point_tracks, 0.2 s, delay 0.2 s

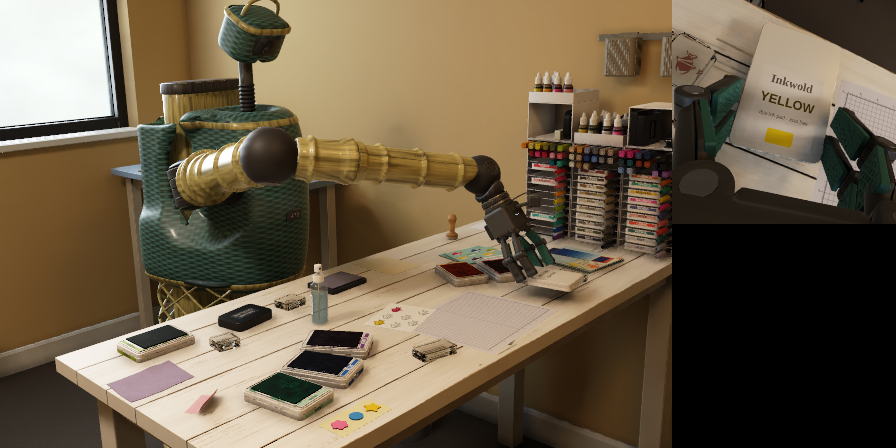R 425 94 1584, 47 87 -13, -60 22 -77, 83. Base. Camera 542, -3 -97 -24
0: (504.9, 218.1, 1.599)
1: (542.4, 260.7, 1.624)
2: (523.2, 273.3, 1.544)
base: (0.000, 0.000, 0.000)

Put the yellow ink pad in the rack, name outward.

0: (494.3, 206.8, 1.642)
1: (528.8, 245.1, 1.681)
2: (523.0, 256.8, 1.599)
